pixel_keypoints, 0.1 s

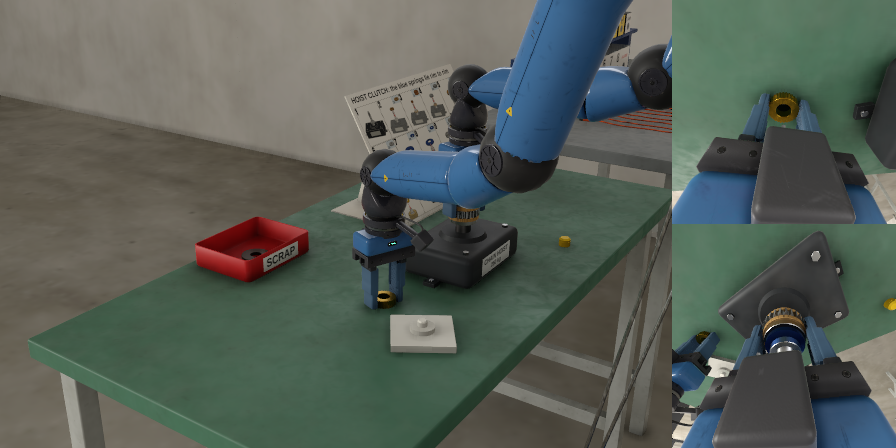R 236 -33 1501, 1 93 37, 86 -21 48, 57. L 81 124 1395, 2 93 38, 86 -20 47, 40. Base. Camera 650, -1 -93 -37

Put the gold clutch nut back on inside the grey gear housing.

R629379500612477502640466498 L546511501551605494540609508 B500500500
